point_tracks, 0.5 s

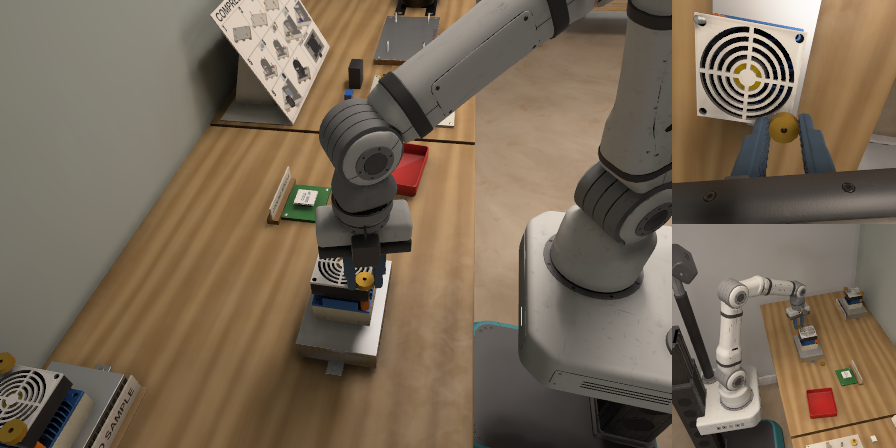R 39 73 639, 6 70 71, 100 -8 -1, 25. Camera 650, -6 -70 -71
0: (361.7, 214.0, 0.553)
1: (347.2, 278.6, 0.639)
2: (380.2, 275.9, 0.639)

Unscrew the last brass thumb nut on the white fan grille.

0: (361.8, 213.3, 0.553)
1: (359.3, 287.9, 0.626)
2: (368.2, 266.2, 0.651)
